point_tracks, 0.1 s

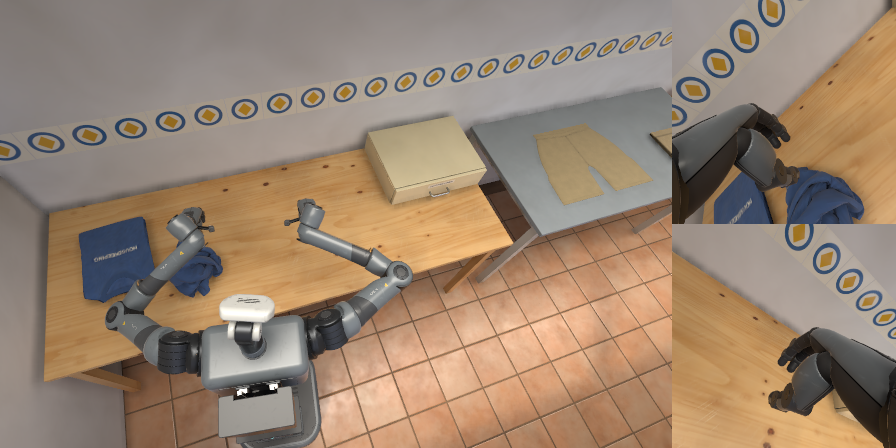R -129 -23 1486, -8 49 87, -16 -87 47, 40, tips 16 18 123, 26 75 124, 6 75 125, -15 75 121. L -517 10 1424, -9 48 87, 16 87 -47, 40, tips 17 -19 123, 26 -75 125, 6 -75 124, -15 -75 121. Base. Camera 2379, 8 -49 -87
0: (303.0, 200.7, 1.381)
1: (303.6, 223.7, 1.471)
2: (301.8, 210.6, 1.500)
3: (0.016, 0.018, 0.123)
4: (0.026, 0.075, 0.124)
5: (0.006, 0.075, 0.125)
6: (-0.015, 0.075, 0.121)
10: (191.6, 209.4, 1.319)
11: (199.3, 232.6, 1.410)
12: (199.5, 218.9, 1.438)
13: (0.017, -0.019, 0.123)
14: (0.026, -0.075, 0.125)
15: (0.006, -0.075, 0.124)
16: (-0.015, -0.075, 0.121)
base: (0.000, 0.000, 0.000)

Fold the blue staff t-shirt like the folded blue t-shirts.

0: (303.1, 200.8, 1.381)
1: (303.7, 223.8, 1.471)
2: (301.9, 210.7, 1.500)
3: (0.016, 0.018, 0.124)
5: (0.006, 0.075, 0.124)
10: (191.7, 209.4, 1.319)
11: (199.4, 232.6, 1.410)
12: (199.6, 218.9, 1.438)
13: (0.017, -0.020, 0.123)
15: (0.006, -0.074, 0.124)
base: (-0.009, 0.000, 0.101)
